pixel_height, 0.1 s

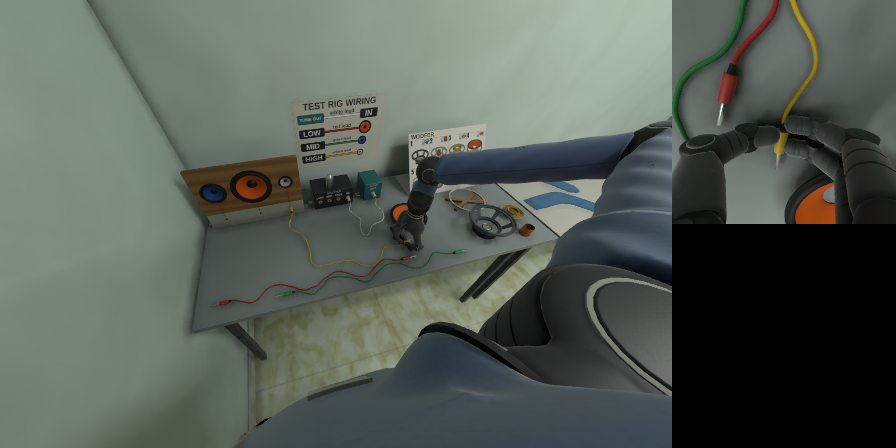R 283 764 582, 1 100 4, -55 -3 83, 4, tips 0 -17 157, 15 10 159, -15 11 160. Base. Head -25 48. Camera 766, 0 74 67, 100 0 0

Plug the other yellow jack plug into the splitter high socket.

R403241007500500500496t500517490i500486492m500483491 B500500500 E501500
